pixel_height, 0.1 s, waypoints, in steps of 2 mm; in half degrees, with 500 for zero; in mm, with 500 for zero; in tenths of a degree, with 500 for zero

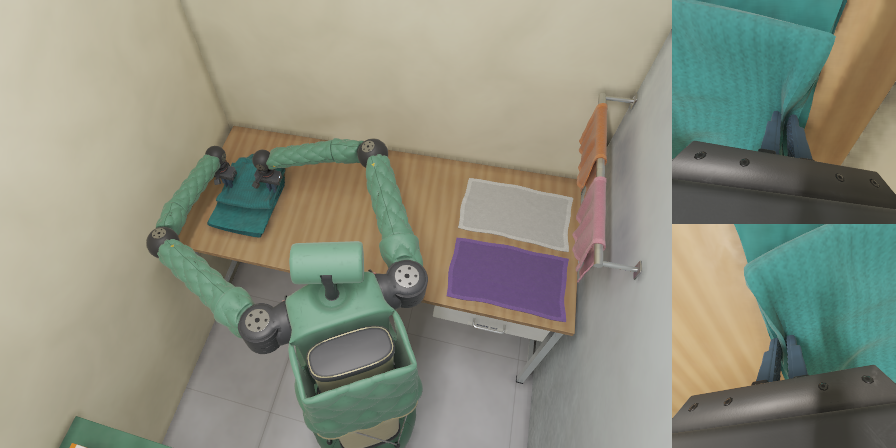R -466 1809 1358, 0 100 0, -96 0 28, 11. L -679 1816 1405, 0 100 0, -96 0 28, 10. Base. Camera 2698, -8 84 54, 100 10 0

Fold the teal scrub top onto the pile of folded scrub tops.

R271188444501501500497 L228184441501501500497 B500500500
